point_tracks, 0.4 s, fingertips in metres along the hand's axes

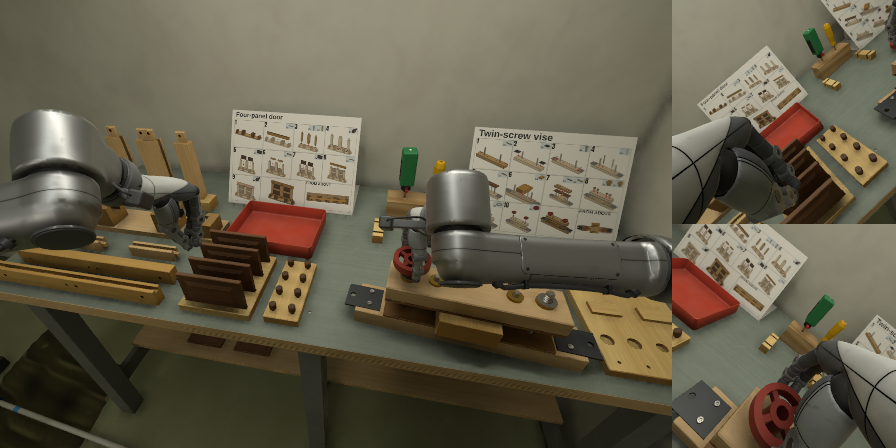R 147 68 627, -1 79 61, 10 -61 79, 66, tips 12 10 134, 27 92 136, 8 92 135, -11 45 61. L -251 28 557, 0 79 61, -32 57 -75, 0, tips 18 -45 134, 26 -55 135, 6 -53 135, -11 -45 65. Base. Head -1 37. Camera 1414, 0 -79 -61
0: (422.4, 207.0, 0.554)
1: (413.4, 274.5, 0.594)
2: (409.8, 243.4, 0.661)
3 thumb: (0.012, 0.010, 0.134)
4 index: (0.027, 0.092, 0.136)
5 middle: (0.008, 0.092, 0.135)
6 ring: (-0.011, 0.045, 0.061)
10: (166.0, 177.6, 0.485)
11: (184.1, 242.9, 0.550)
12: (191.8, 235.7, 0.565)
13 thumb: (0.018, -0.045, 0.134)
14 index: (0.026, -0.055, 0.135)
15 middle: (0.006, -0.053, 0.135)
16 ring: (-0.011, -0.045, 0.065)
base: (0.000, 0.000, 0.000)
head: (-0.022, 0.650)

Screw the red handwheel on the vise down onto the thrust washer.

0: (422.3, 207.1, 0.553)
1: (422.1, 275.1, 0.592)
2: (403.2, 243.0, 0.661)
3 thumb: (0.012, 0.008, 0.133)
4 index: (0.027, 0.094, 0.136)
5 middle: (0.007, 0.095, 0.135)
6 ring: (-0.011, 0.045, 0.063)
10: (166.3, 177.5, 0.484)
11: (184.4, 242.9, 0.549)
12: (192.1, 235.7, 0.564)
13 thumb: (0.018, -0.048, 0.133)
14 index: (0.025, -0.053, 0.134)
15 middle: (0.006, -0.053, 0.134)
head: (-0.025, 0.650)
